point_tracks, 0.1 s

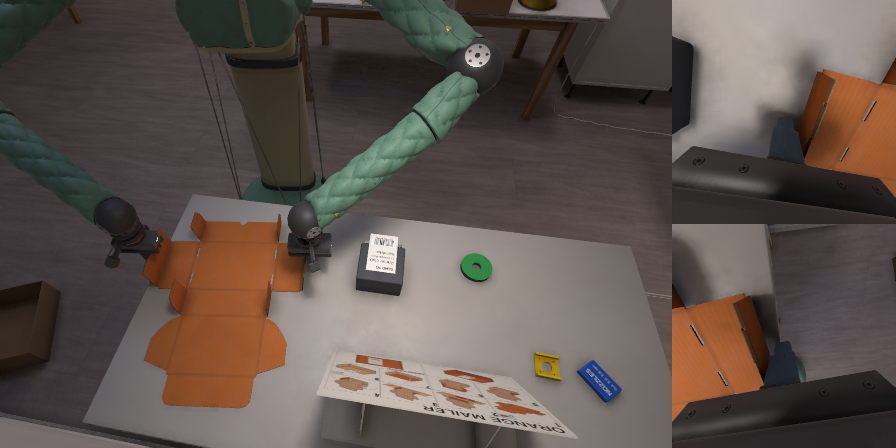R -520 101 1080, 2 57 82, -100 -2 4, 0. L -64 108 1061, 2 57 82, -100 -1 4, 0. Base. Camera 959, -3 -57 -82
0: (132.4, 235.8, 0.982)
1: (155.4, 258.6, 1.080)
2: (148.5, 258.4, 1.081)
10: (308.4, 238.9, 0.962)
11: (308.3, 261.7, 1.061)
12: (315.5, 261.8, 1.060)
base: (0.000, 0.000, 0.000)

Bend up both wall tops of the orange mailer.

0: (136.7, 238.8, 0.990)
1: (159.3, 261.2, 1.089)
2: (152.0, 261.0, 1.089)
10: (305.8, 242.0, 0.972)
11: (305.9, 264.3, 1.071)
12: (313.0, 264.4, 1.071)
